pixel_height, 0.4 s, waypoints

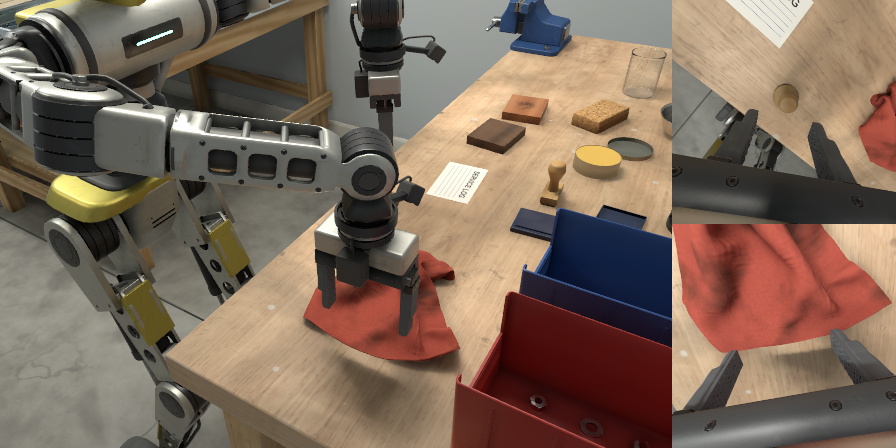R 20 512 530, 0 100 1, 88 0 -48, 95. L 67 452 868, 5 100 -8, -3 -8 -100, 55. Camera 569, -2 58 81, 100 3 0

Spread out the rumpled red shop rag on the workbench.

R366310055500502499500 L385136121501496501501
